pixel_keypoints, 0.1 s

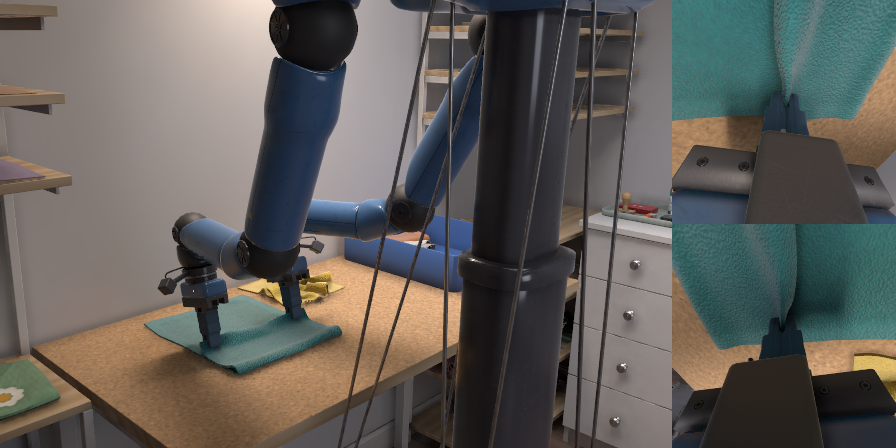R -93 196 1533, 17 98 7, -67 6 74, 4. L -249 233 1388, 16 98 7, 68 -6 -73, 4. Base. Camera 615, 1 -97 -26

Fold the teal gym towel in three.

R448550501462630498451629505 L366584501380671498371669504 B500500500
